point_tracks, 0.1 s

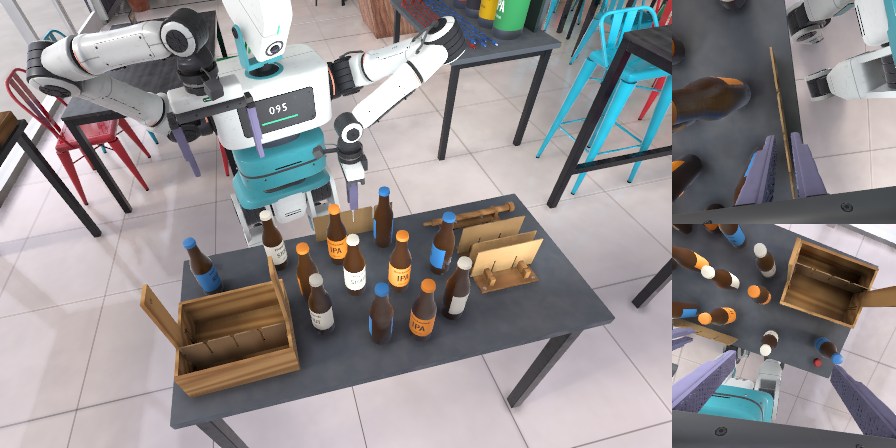R -230 -138 815, 7 68 73, -91 34 -23, 128. L 50 -65 1146, 7 68 73, -21 -70 68, 20. Base. Camera 936, -7 -68 -73
0: (210.1, 108.0, 0.727)
1: (260.7, 148.5, 0.831)
2: (193.0, 169.2, 0.798)
10: (349.9, 170.0, 1.058)
11: (350.1, 196.9, 1.159)
12: (353.3, 205.7, 1.132)
base: (0.000, 0.000, 0.000)

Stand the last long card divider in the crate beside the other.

0: (210.2, 108.0, 0.727)
1: (260.8, 148.5, 0.831)
2: (193.0, 169.2, 0.798)
10: (350.0, 170.6, 1.061)
11: (350.0, 197.3, 1.162)
12: (353.1, 206.2, 1.135)
